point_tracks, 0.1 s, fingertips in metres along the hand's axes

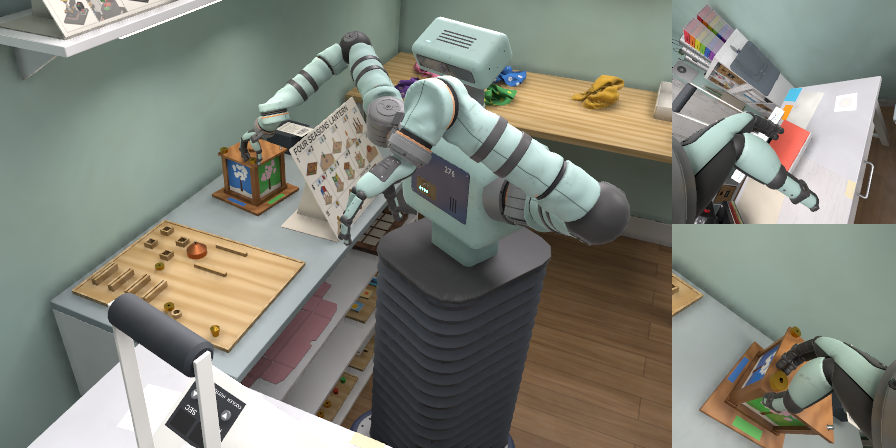R -247 -191 1855, 1 83 56, -73 -37 57, 35, tips 12 15 105, 20 63 105, 5 63 106. L 54 2 946, 0 83 55, 83 -30 46, 81, tips 13 10 103, 18 -89 104, 3 -90 105. Base. Camera 1036, 0 -83 -55
0: (248.2, 121.5, 1.788)
1: (257.9, 161.7, 1.839)
2: (245.7, 155.8, 1.871)
3 thumb: (0.012, 0.015, 0.105)
4 index: (0.020, 0.063, 0.105)
5 middle: (0.005, 0.063, 0.106)
10: (373.6, 153.2, 0.880)
11: (396.8, 214.3, 0.969)
12: (343.1, 234.5, 0.923)
13 thumb: (0.013, 0.010, 0.103)
14 index: (0.018, -0.089, 0.104)
15 middle: (0.003, -0.090, 0.105)
base: (0.000, 0.000, 0.000)

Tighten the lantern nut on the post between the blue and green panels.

0: (249.0, 121.1, 1.790)
1: (258.5, 160.1, 1.847)
2: (245.5, 156.9, 1.864)
3 thumb: (0.012, 0.021, 0.105)
4 index: (0.020, 0.058, 0.105)
5 middle: (0.005, 0.057, 0.106)
10: (373.6, 153.3, 0.880)
11: (396.7, 214.4, 0.970)
12: (343.1, 234.6, 0.923)
